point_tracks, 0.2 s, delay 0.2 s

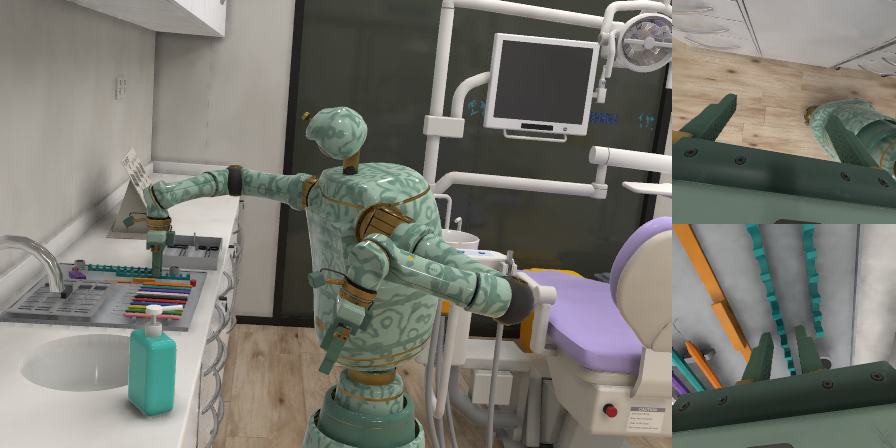R -497 130 2057, -8 98 20, -9 -20 97, 28. L -18 248 1407, -42 89 18, 0 -19 98, 110. Base. Camera 600, 9 -98 -19
0: (157.3, 227.7, 2.034)
1: (154.8, 272.3, 2.034)
2: (157.3, 267.7, 2.081)
10: (352.5, 298.7, 1.386)
11: (326.2, 341.8, 1.471)
12: (325.3, 367.0, 1.344)
base: (0.000, 0.000, 0.000)

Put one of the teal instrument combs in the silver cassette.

0: (157.5, 227.9, 2.035)
1: (155.7, 271.0, 2.048)
2: (156.7, 269.1, 2.068)
10: (352.5, 298.8, 1.386)
11: (326.1, 341.9, 1.471)
12: (325.2, 367.2, 1.343)
